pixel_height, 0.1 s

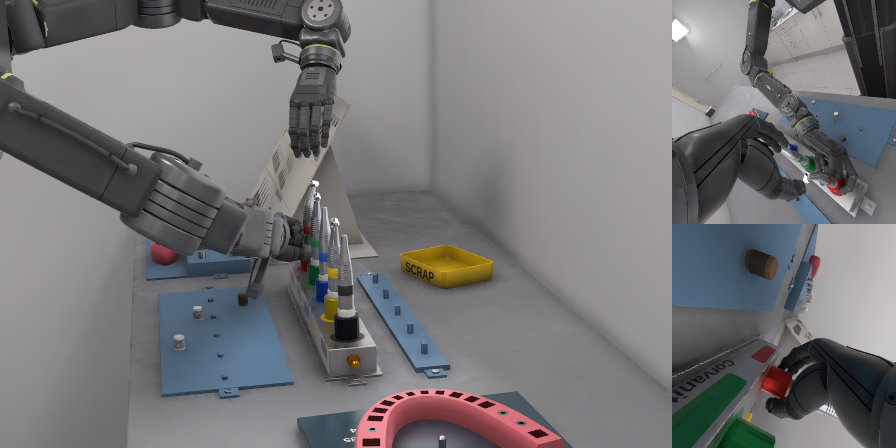R -52 459 1610, 78 41 48, -52 0 85, 32, tips 12 17 105, 20 62 105, 5 61 105, -9 34 56, -18 33 50. L -54 289 1610, 0 100 0, 23 0 97, 47, tips 13 -10 105, 18 -69 105, 3 -69 105, -10 -69 103, -23 -71 92. Base. Camera 514, -1 25 97, 100 3 0

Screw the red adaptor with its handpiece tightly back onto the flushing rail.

R311255055500500500494t500505500i500501500m500495500r500500500l500500500 L305145225t500500500i500500500m500500500r500500500l500501501 B500500500
